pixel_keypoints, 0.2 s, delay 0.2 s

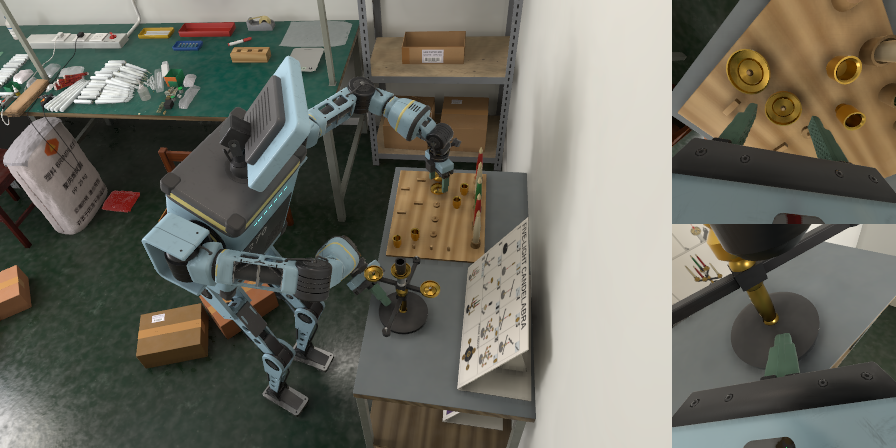R 155 239 1681, 65 76 -7, -72 58 -39, 0. L 369 -150 1963, 12 67 73, 42 64 -65, 72. Base. Camera 1445, -12 -67 -73

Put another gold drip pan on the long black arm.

R524570500551612500547618500 L601408511608456510594433510
